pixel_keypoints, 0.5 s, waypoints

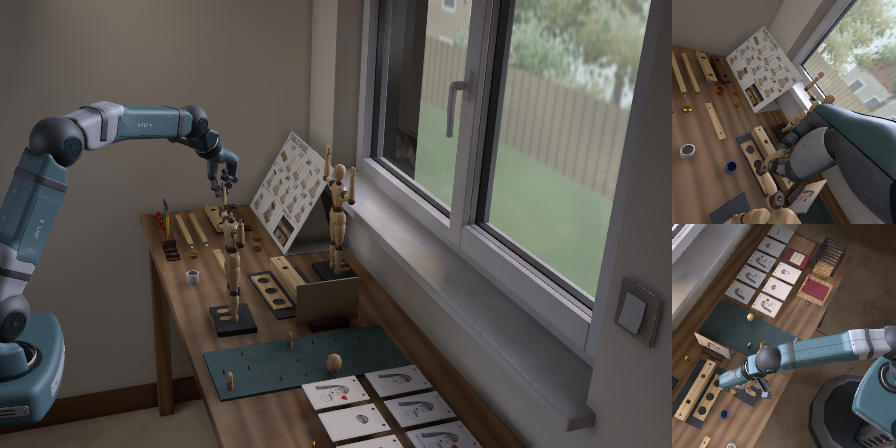R -282 -83 1932, -8 90 43, 64 -29 71, 4, tips 15 33 124, 16 59 125, 6 45 63. Base. Camera 1004, 4 -92 -39

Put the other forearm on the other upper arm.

R387388502384457503389454500t501510497i502491497m500500500 B500500500
